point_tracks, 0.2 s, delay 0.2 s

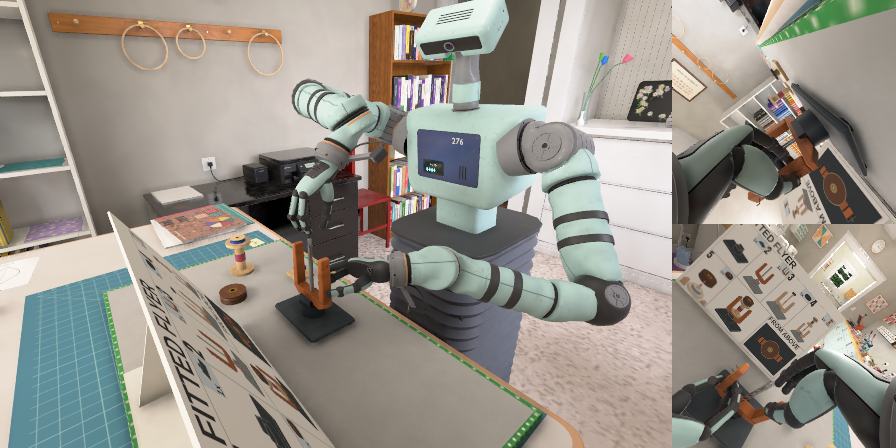R -38 4 617, 4 93 37, -80 25 -54, 21, tips 12 22 104, 18 56 105, 3 56 105. L -14 117 611, -80 38 -45, 59 40 -70, 10, tips 12 -28 104, 18 -50 105, 3 -52 105. Base. Camera 426, -3 -93 -37
0: (309.9, 158.7, 0.572)
1: (323.4, 222.3, 0.628)
2: (304.4, 228.0, 0.606)
3: (0.012, 0.022, 0.104)
4: (0.018, 0.056, 0.105)
5: (0.003, 0.056, 0.105)
10: (377.6, 259.4, 0.666)
11: (332.2, 292.8, 0.600)
12: (322.6, 283.8, 0.621)
13: (0.012, -0.028, 0.104)
14: (0.018, -0.050, 0.105)
15: (0.003, -0.052, 0.105)
base: (0.000, 0.000, 0.000)

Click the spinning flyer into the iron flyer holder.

0: (310.3, 169.5, 0.579)
1: (323.2, 231.6, 0.635)
2: (304.4, 237.4, 0.612)
4: (0.018, 0.056, 0.106)
5: (0.004, 0.056, 0.105)
10: (377.5, 259.5, 0.666)
11: (330.5, 291.4, 0.605)
12: (324.1, 285.4, 0.619)
13: (0.017, -0.042, 0.099)
14: (0.017, -0.042, 0.102)
15: (0.004, -0.047, 0.103)
